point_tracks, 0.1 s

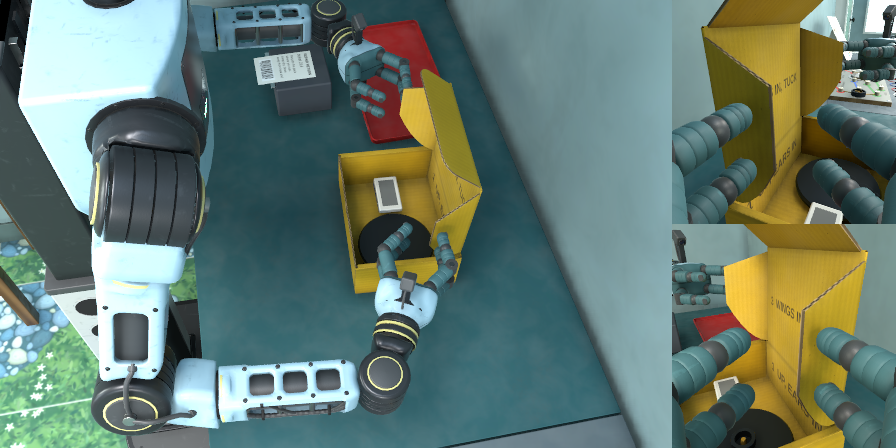R 125 28 990, 30 -79 53, 95 25 -17, 35, tips 19 -26 131, 19 26 131, -19 26 131, -19 -26 131. L 95 -214 1155, 50 72 -49, -87 42 -27, 35, tips 19 26 131, 19 -25 131, -19 -25 131, -19 26 131. Base. Camera 1022, -1 -56 -83
0: (400.8, 313.8, 0.926)
1: (402.9, 237.7, 0.995)
2: (440.3, 247.3, 0.985)
3: (0.019, -0.026, 0.131)
4: (0.019, 0.026, 0.131)
5: (-0.019, 0.026, 0.131)
6: (-0.019, -0.026, 0.131)
10: (354.9, 54.1, 1.214)
11: (377.2, 102.4, 1.148)
12: (404.8, 90.4, 1.163)
13: (0.019, 0.026, 0.131)
14: (0.019, -0.025, 0.131)
15: (-0.019, -0.025, 0.131)
16: (-0.019, 0.026, 0.131)
base: (0.000, 0.000, 0.000)

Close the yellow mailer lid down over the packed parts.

0: (445.7, 328.7, 0.910)
1: (425.3, 251.0, 0.978)
2: (464.2, 253.3, 0.975)
5: (-0.019, 0.025, 0.131)
10: (383.0, 39.0, 1.231)
11: (390.8, 87.8, 1.162)
12: (421.1, 80.8, 1.171)
13: (0.019, 0.027, 0.130)
